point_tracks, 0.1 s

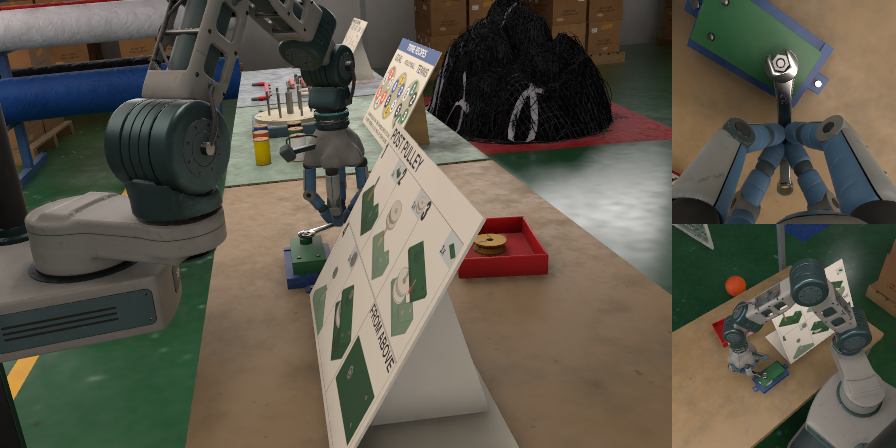R 5 -17 1198, 7 93 35, 12 -36 93, 6, tips 0 -11 158, 14 0 158, 0 13 159, -12 0 158. Base. Camera 471, -8 -93 -35
0: (333.0, 148.1, 1.156)
1: (337.1, 215.9, 1.187)
2: (338.7, 211.0, 1.210)
3: (0.000, -0.011, 0.158)
4: (0.014, 0.000, 0.158)
5: (0.000, 0.013, 0.159)
6: (-0.012, 0.000, 0.158)
base: (0.000, 0.000, 0.000)

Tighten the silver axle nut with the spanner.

0: (337.9, 149.7, 1.143)
1: (341.6, 217.8, 1.176)
2: (344.9, 213.9, 1.194)
3: (0.000, 0.015, 0.141)
4: (-0.021, 0.000, 0.132)
5: (0.000, -0.024, 0.131)
6: (0.022, 0.000, 0.132)
